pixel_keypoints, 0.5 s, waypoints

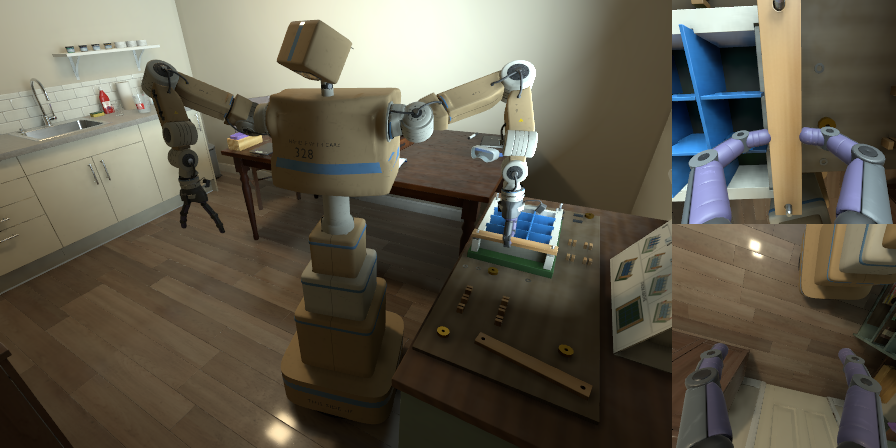R -439 9 1180, 6 87 50, 95 10 -29, 126, tips 0 -74 146, 0 74 147. L 532 56 1101, 15 89 43, -53 44 -72, 28, tips 0 24 130, 0 -21 130. Base. Camera 713, -6 -87 -49

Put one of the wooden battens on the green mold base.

R357453500348499500385506500 L673474503670531508672524498t500487494i500519490
